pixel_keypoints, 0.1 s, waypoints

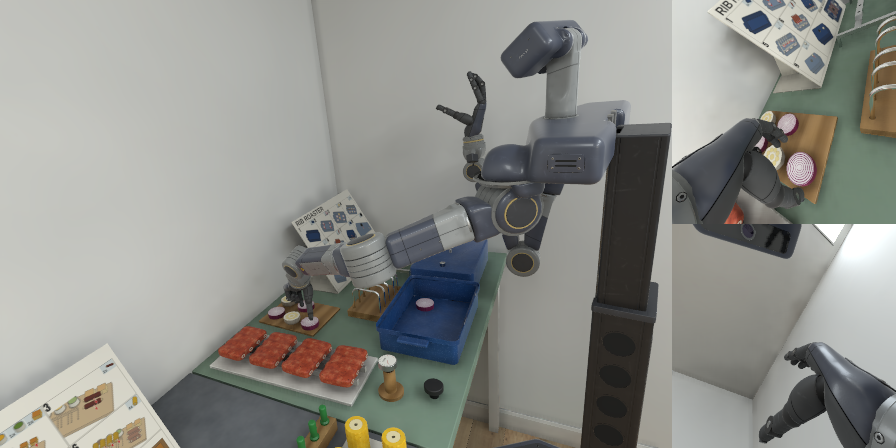R 344 -380 1144, -70 -72 7, 62 -64 -46, 96, tips 15 -12 123, 21 106 124, 4 106 125, -13 107 122, -28 104 102. L -88 259 1212, 14 93 33, 29 28 -92, 71, tips 15 -4 124, 24 -90 125, 6 -90 125, -10 -40 66, -21 -40 59. Base. Camera 694, -13 -94 -33

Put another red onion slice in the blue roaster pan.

R647346501603326500633278501t500500500i500500500r500500500 L464573502474635505467616498t500500500i500500500m500500500r500500500l500500499 B501499500
